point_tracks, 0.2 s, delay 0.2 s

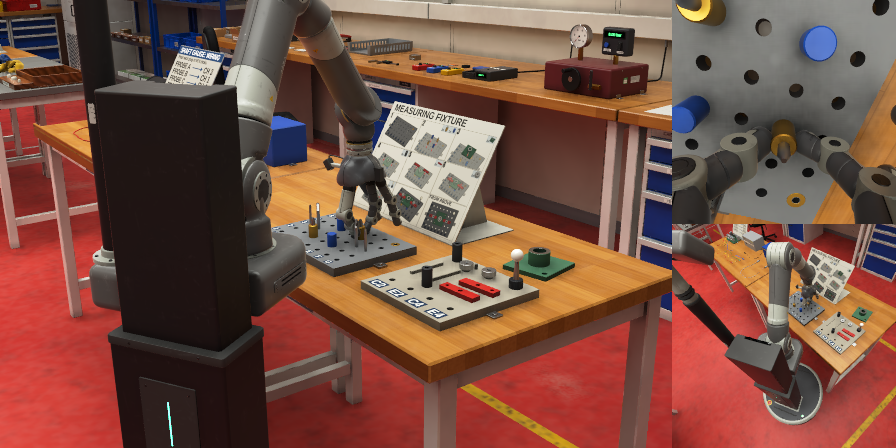R 58 6 1943, 3 94 33, 67 -27 69, 16, tips 0 -21 175, 30 95 176, 0 18 178, -30 96 176. Base. Camera 674, -3 -95 -32
0: (359.0, 175.8, 1.903)
1: (355.2, 227.6, 1.931)
2: (365.1, 223.5, 1.956)
3: (0.000, -0.021, 0.175)
4: (0.030, 0.095, 0.176)
5: (0.000, 0.018, 0.178)
6: (-0.030, 0.096, 0.176)
base: (0.000, 0.000, 0.000)

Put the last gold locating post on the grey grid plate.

0: (358.8, 169.1, 1.899)
1: (354.2, 221.5, 1.924)
2: (365.8, 216.8, 1.953)
3: (0.000, -0.024, 0.175)
5: (0.000, 0.021, 0.178)
6: (-0.030, 0.095, 0.176)
